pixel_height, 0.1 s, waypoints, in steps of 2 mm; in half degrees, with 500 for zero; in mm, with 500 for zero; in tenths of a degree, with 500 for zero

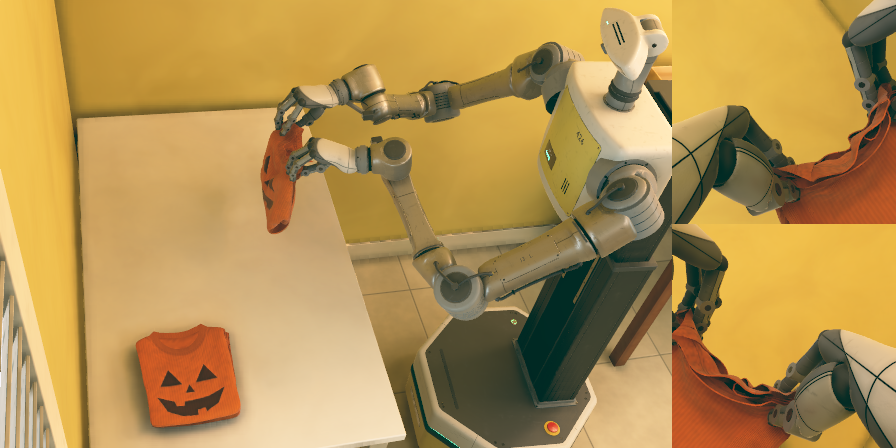R 32 1297 1522, -60 74 -29, -67 -67 -32, 2, tips 16 37 135, 26 55 136, 2 55 137, -11 48 131. L 62 1295 1381, -67 74 0, 74 67 -1, 2, tips 16 -38 135, 26 -53 136, 10 -57 138, -11 -52 132. Base. Camera 2365, 9 72 68, 99 -12 0

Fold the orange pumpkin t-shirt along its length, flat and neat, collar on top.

R289129534500499500498t506540480i493476488m504486492r500503501 L299170535500499501498t506457479i493522489m495517491r500500499 B509494503
